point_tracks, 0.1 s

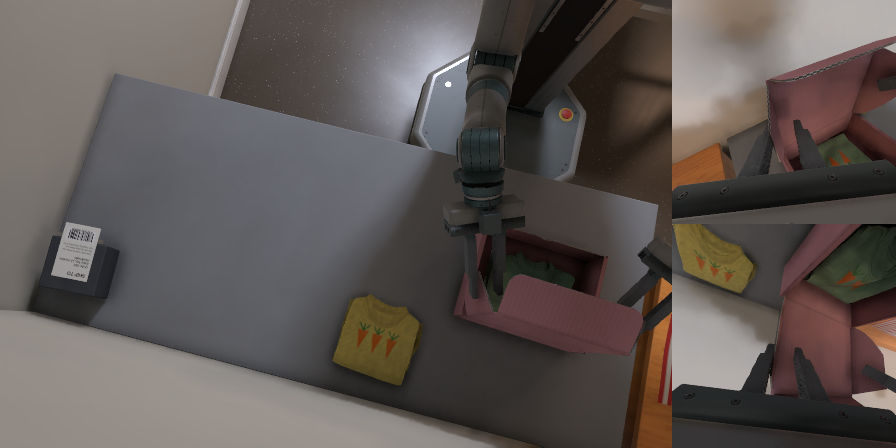R 271 117 1022, 12 93 34, 99 -14 3, 33. L 506 187 1010, -55 75 37, -77 -63 12, 34. Base. Camera 1245, 0 -18 -98
0: (482.9, 225.8, 0.982)
1: (470.3, 289.7, 1.022)
2: (499.4, 285.6, 1.023)
10: (670.3, 280.3, 0.966)
11: (605.9, 318.1, 1.013)
12: (630.8, 337.6, 1.007)
base: (0.000, 0.000, 0.000)

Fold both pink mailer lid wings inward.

0: (479.4, 226.7, 0.980)
1: (475.2, 291.6, 1.020)
2: (507.0, 281.1, 1.023)
10: (676.0, 285.2, 0.967)
11: (603.5, 311.4, 1.018)
12: (627.8, 338.3, 1.010)
